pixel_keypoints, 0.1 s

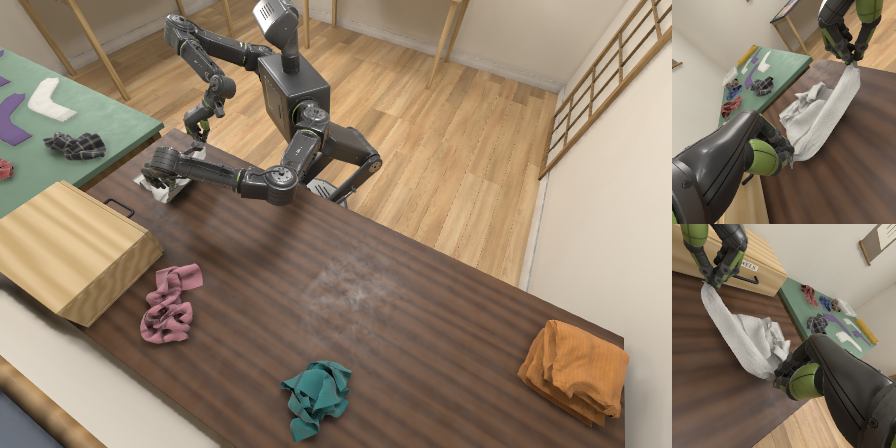R -494 -309 1091, -16 58 80, -95 12 -28, 0, tips 15 37 125, 21 51 126, 4 52 127, -13 47 122, -28 49 109. L -537 -138 973, -15 49 86, 76 61 -22, 0, tips 15 -41 124, 22 -49 125, 4 -46 125, -13 -47 122, -28 -49 109. Base. Camera 886, 5 -56 -83

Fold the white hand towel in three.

R354317490364361490358362489t506544474i497474486m502485492r500500500l500500500 L325387486339428488334423486t506461476i496524487m501511493r500499500l500500500 B500500500
